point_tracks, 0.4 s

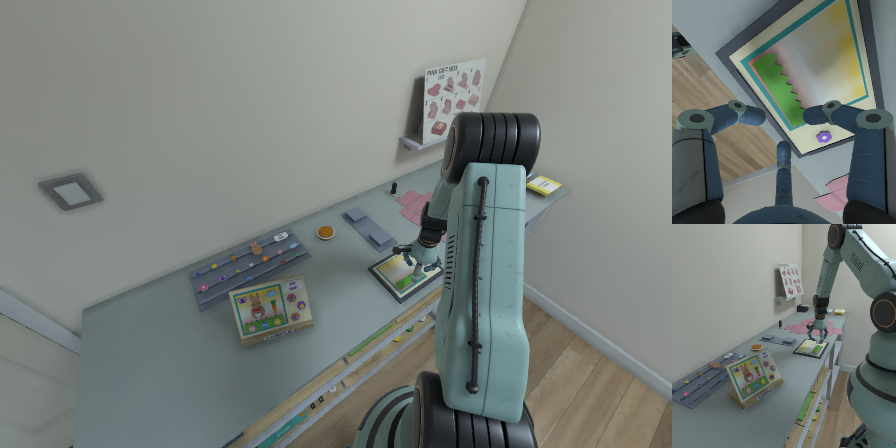R 278 163 863, 0 73 68, 44 -61 66, 45, tips 0 -30 132, 27 16 133, -26 15 133. Base. Camera 769, 0 -73 -68
0: (424.0, 247.0, 0.781)
1: (413.4, 277.4, 0.841)
2: (417.8, 263.5, 0.884)
3: (0.000, -0.030, 0.132)
4: (0.027, 0.016, 0.133)
5: (-0.026, 0.015, 0.133)
base: (0.000, 0.000, 0.000)

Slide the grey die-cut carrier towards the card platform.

0: (424.3, 246.0, 0.779)
1: (413.4, 277.5, 0.836)
2: (418.3, 261.9, 0.884)
3: (0.000, -0.036, 0.138)
4: (0.032, 0.019, 0.138)
5: (-0.032, 0.018, 0.138)
